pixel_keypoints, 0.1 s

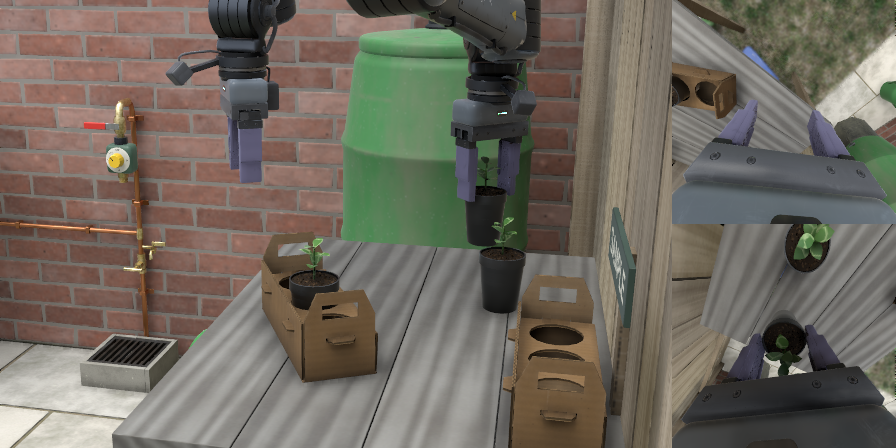R 207 -50 1247, 0 96 29, -88 14 -46, 58. L -124 -79 1237, 0 96 29, -27 -28 92, 72. Base. Camera 439, 0 -96 -28

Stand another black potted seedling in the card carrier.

R633297477651425475607434478 L407282500 B500500500
